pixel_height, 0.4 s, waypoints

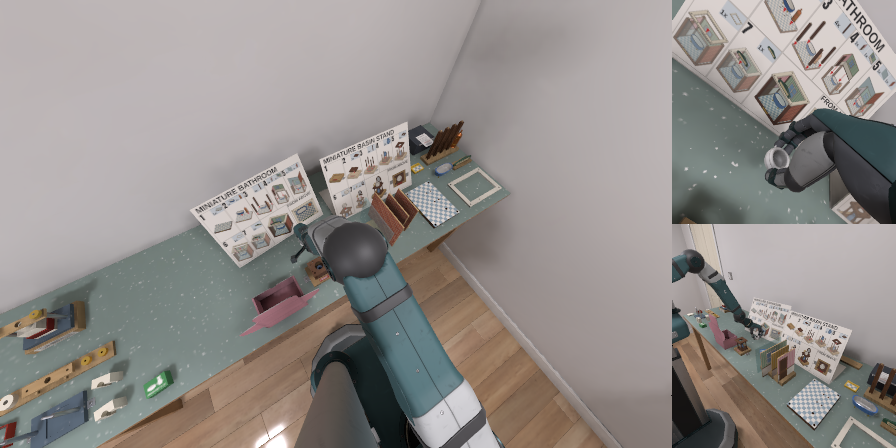R -131 841 360, 0 100 0, -51 0 86, 30, tips 15 24 124, 24 68 125, 7 69 125. Base. Head 61 62. Camera 900, 0 89 46, 100 0 0

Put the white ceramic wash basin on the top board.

R308245125500500500485t501509498i499495499m499496499 B500500500
